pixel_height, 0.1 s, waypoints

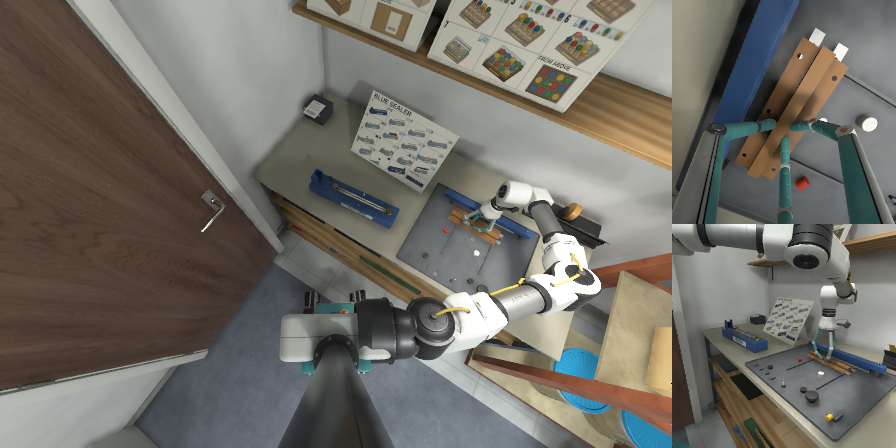R 604 1076 415, 0 100 0, -56 0 -83, 21, tips 0 -20 198, 12 9 197, -12 9 197. Base. Camera 1103, -1 93 36, 100 1 0

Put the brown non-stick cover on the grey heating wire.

R474220058500500500486t500510497i497491498m503491498 B500500500
